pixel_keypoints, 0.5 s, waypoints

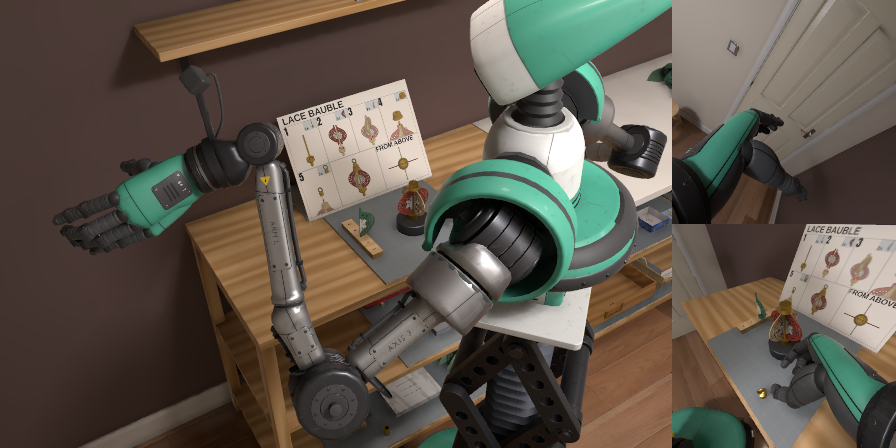R 322 -43 1657, -26 96 12, -84 -29 45, 16, tips 15 25 125, 15 69 125, 7 44 74, -10 40 66, -22 39 60. L -300 -38 803, -81 2 58, 44 -64 63, 96, tips 15 12 123, 21 -106 124, 4 -106 125, -13 -107 122, -28 -104 102. Base. Camera 1875, -6 -80 -60

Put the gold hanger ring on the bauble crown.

R635428505633498503617492503t500499500i500500500m500500500r500501500l500500500 L324446500 B500500500
